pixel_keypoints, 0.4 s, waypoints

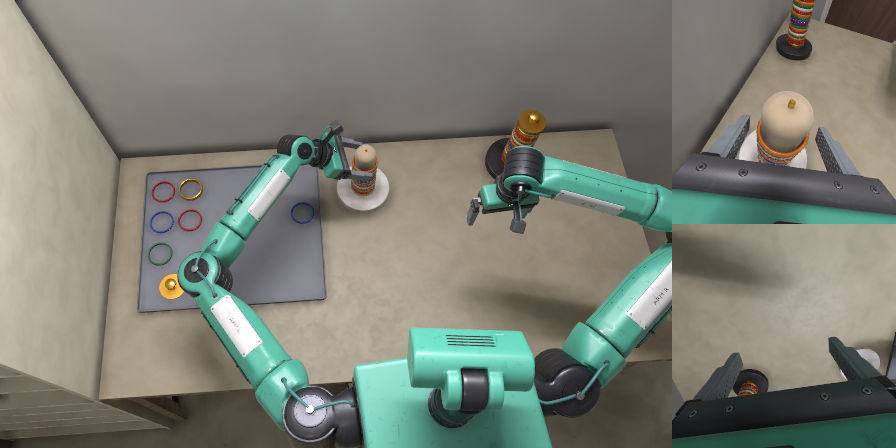R 362 -18 1336, 0 41 91, -99 13 -6, 110. L 68 -166 1551, 79 6 61, 24 88 -40, 84. Base. Camera 2281, 0 -41 -91

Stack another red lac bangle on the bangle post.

R673450500686481500630492500 L427411479473442481462391481 B500500500
